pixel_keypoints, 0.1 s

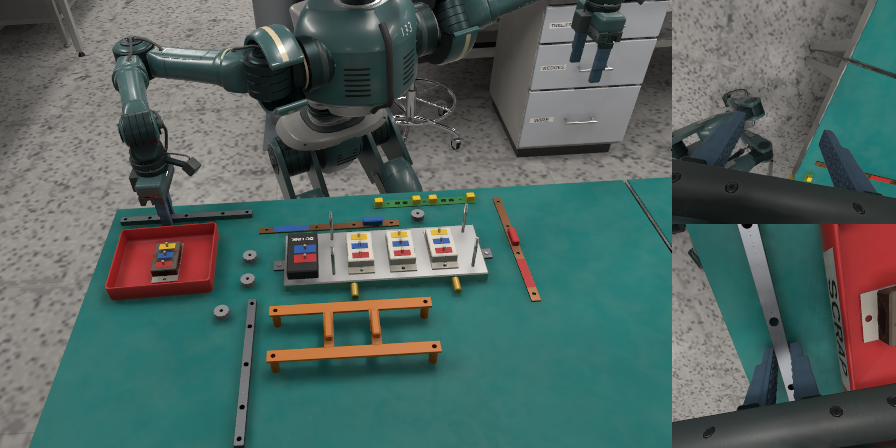R -345 -16 1188, 5 75 66, 4 66 -75, 13. L 508 -322 1184, 2 75 66, 11 65 -75, 80. Base. Camera 780, -4 -74 -67

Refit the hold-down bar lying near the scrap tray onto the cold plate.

R316411495332476493330489498 L763176500 B500500500
